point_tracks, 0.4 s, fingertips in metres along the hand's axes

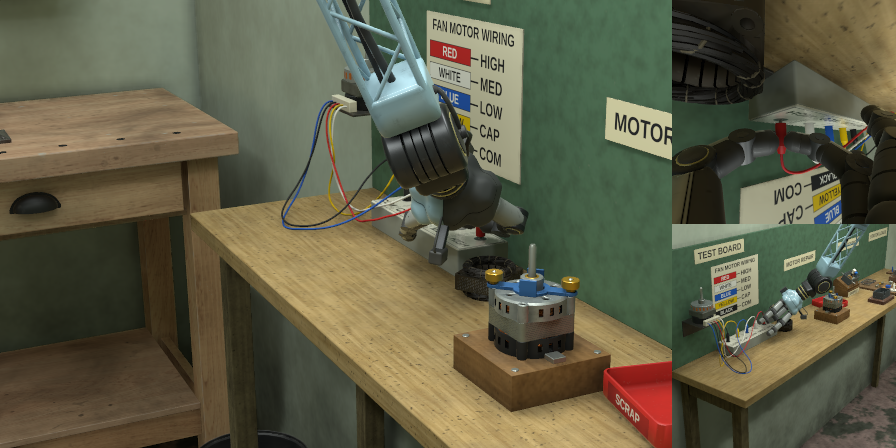R 195 0 1543, 33 32 89, -90 -18 40, 4, tips 0 -17 158, 30 95 176, 0 10 162, -30 94 176. Camera 522, -3 -96 -29
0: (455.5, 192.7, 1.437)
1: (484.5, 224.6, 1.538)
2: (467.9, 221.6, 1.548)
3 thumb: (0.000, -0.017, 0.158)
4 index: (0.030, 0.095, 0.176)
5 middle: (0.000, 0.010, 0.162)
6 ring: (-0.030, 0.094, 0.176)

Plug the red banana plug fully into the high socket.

0: (457.2, 190.0, 1.440)
1: (487.0, 221.9, 1.541)
2: (467.8, 218.8, 1.552)
3 thumb: (0.000, -0.020, 0.158)
5 middle: (0.000, 0.012, 0.162)
